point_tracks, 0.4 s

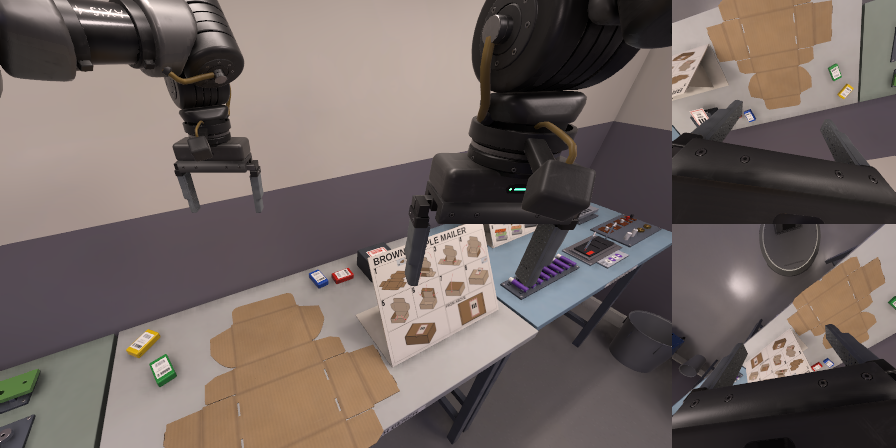R 141 50 293, 0 84 54, -100 0 0, 110. L -205 -36 522, 0 84 54, -100 0 1, 110. Base. Head 0 32. Camera 719, 0 -84 -54
0: (507.3, 160.4, 0.229)
1: (531.5, 270.9, 0.293)
2: (407.4, 270.3, 0.293)
10: (210.3, 139.6, 0.458)
11: (191.1, 203.9, 0.523)
12: (260.4, 204.1, 0.522)
base: (0.000, 0.000, 0.000)
head: (0.007, 0.567)

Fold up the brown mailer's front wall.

0: (508.0, 160.6, 0.228)
1: (532.0, 271.3, 0.292)
2: (407.6, 270.7, 0.292)
10: (210.0, 139.6, 0.457)
11: (190.8, 203.9, 0.522)
12: (260.2, 204.2, 0.521)
base: (0.014, 0.001, 0.206)
